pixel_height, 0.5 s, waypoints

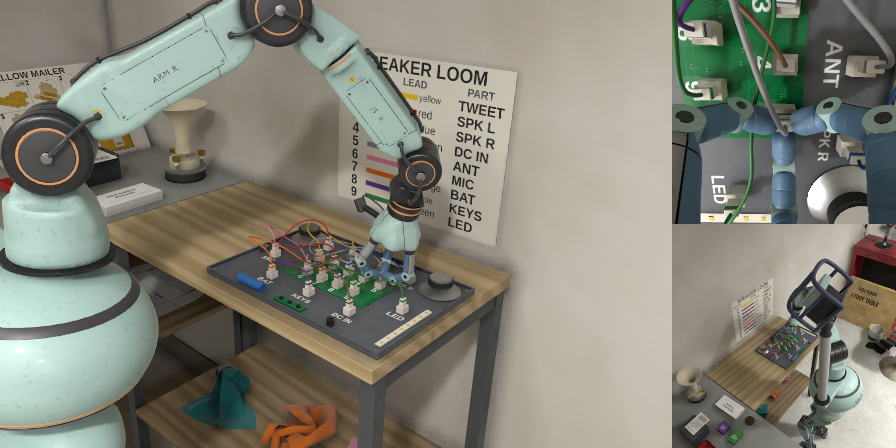R 97 572 1091, -20 96 18, 93 13 34, 7, tips 0 -13 133, 11 8 133, -6 4 130. Base. Camera 603, 1 39 92, 100 -2 0

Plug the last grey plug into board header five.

R380278027500500500493t500508495i488492491m507496494 B500500500
